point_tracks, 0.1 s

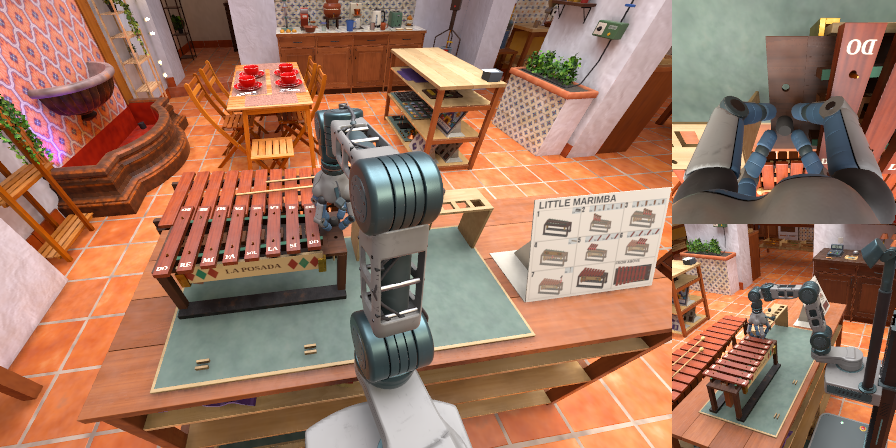R -5 -11 756, 0 73 68, -80 -41 44, 36, tips 0 -27 157, 27 0 157, 0 28 157, -28 0 157. Base. Head -8 43. Camera 723, 0 -73 -68
0: (333.0, 182.1, 0.675)
1: (341.4, 223.0, 0.744)
2: (325.1, 214.8, 0.769)
3: (0.000, -0.027, 0.157)
4: (0.027, 0.000, 0.157)
5: (0.000, 0.028, 0.157)
6: (-0.028, 0.000, 0.157)
base: (0.000, 0.000, 0.000)
head: (-0.138, 0.749)

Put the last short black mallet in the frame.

5: (0.000, 0.027, 0.157)
